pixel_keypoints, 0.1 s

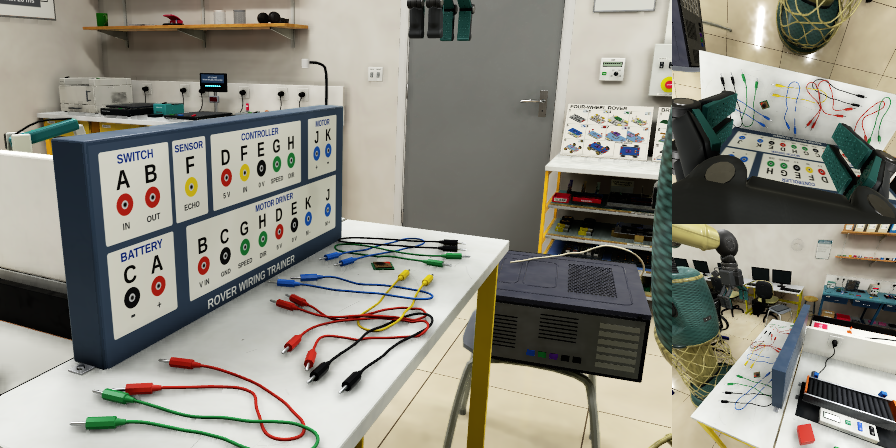R 165 -290 984, -1 97 25, -52 21 -83, 112. Camera 1233, 1 -97 -25

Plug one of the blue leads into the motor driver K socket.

R596117469606225474578220466
